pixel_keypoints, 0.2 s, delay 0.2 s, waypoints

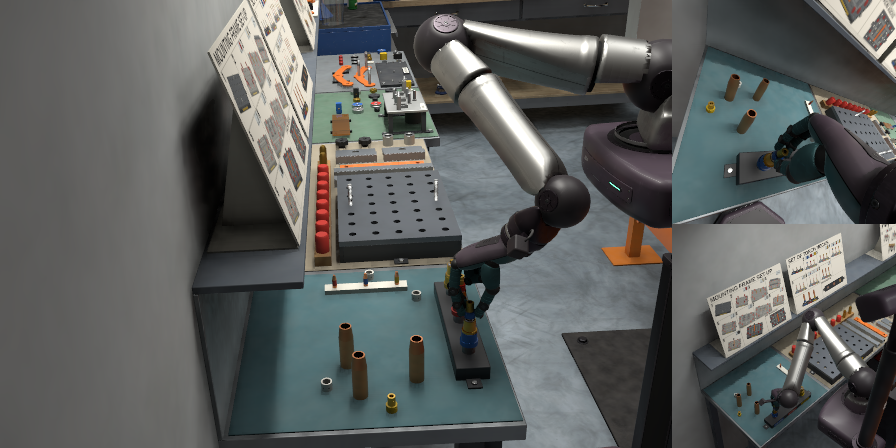R 219 136 1144, 0 91 42, -85 -22 47, 8, tips 14 35 125, 24 60 126, 5 56 125, -10 43 56, -22 42 51. Base. Camera 753, -6 -89 -45

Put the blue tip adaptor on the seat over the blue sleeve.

R643531490638632494635621498t503518494i498487495m501496498r500500500l501499501 B500501500
